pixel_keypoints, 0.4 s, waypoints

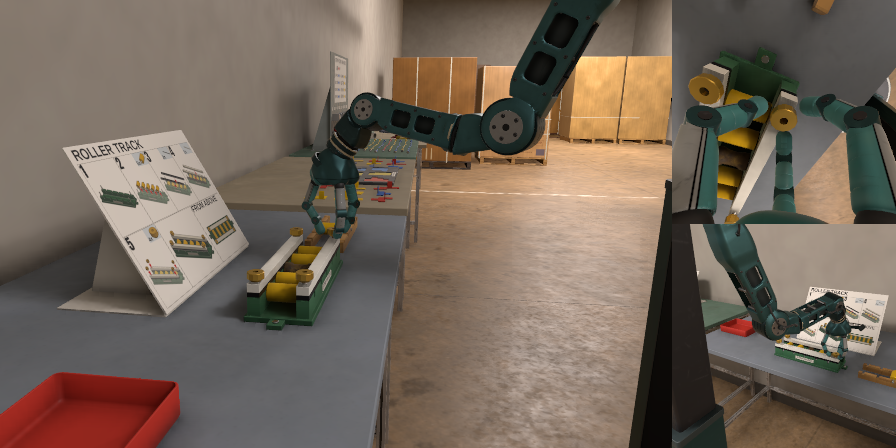R -4 8 1113, -1 97 24, 96 8 -27, 37, tips 0 -27 153, 23 13 152, -23 13 152. Base. Camera 349, 0 -97 -23

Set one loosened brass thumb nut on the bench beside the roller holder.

R498417500488504498507506502t500509498i491494498m509495498 B500500500
